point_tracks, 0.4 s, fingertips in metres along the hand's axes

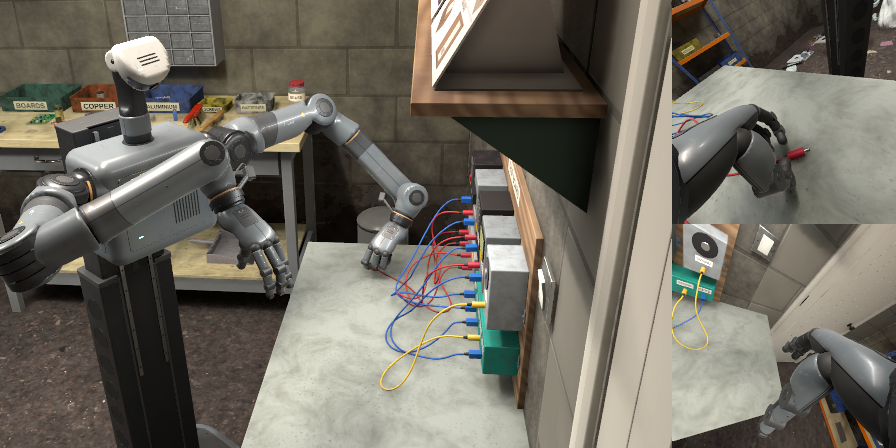R -137 92 1302, 3 89 45, 73 29 -62, 96, tips 17 -13 122, 29 106 123, 6 107 125, -18 107 121. L 111 118 1959, -13 81 57, 57 -41 71, 9, tips 17 -29 108, 26 -64 109, 6 -44 75, -13 -40 67. Base. Camera 1002, -3 -89 -45
0: (256.2, 214.3, 1.248)
1: (241.0, 262.4, 1.338)
2: (282.6, 283.2, 1.266)
3 thumb: (0.017, -0.013, 0.122)
4 index: (0.029, 0.106, 0.123)
5 middle: (0.006, 0.107, 0.125)
6 ring: (-0.018, 0.107, 0.121)
10: (382.1, 230.6, 1.891)
11: (377.6, 262.9, 1.969)
12: (372.1, 267.6, 1.948)
13 thumb: (0.017, -0.029, 0.108)
14 index: (0.026, -0.064, 0.109)
15 middle: (0.006, -0.044, 0.075)
16 ring: (-0.013, -0.040, 0.067)
base: (0.000, 0.000, 0.000)

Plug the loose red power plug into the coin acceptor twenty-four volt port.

0: (255.9, 214.2, 1.248)
1: (240.7, 262.3, 1.338)
2: (282.3, 283.1, 1.266)
10: (380.7, 232.3, 1.898)
11: (376.2, 264.6, 1.976)
12: (370.9, 269.3, 1.955)
13 thumb: (0.018, -0.028, 0.108)
14 index: (0.025, -0.064, 0.109)
16 ring: (-0.013, -0.040, 0.066)
